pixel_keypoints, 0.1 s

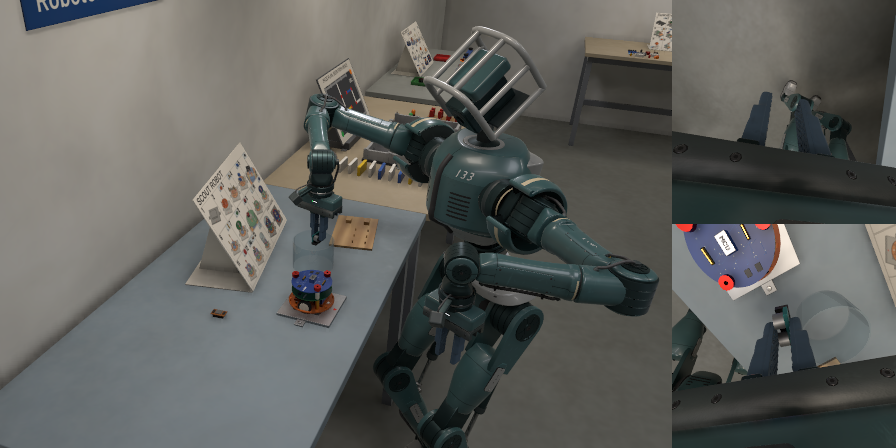R -46 27 1636, -5 87 49, -83 -30 46, 14. L 222 255 1218, -3 88 47, -68 -37 63, 27. Base. Camera 1819, 4 -88 -48

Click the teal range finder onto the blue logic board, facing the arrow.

R485461467487525470481522465 L617616500601681500619699500 B500500500
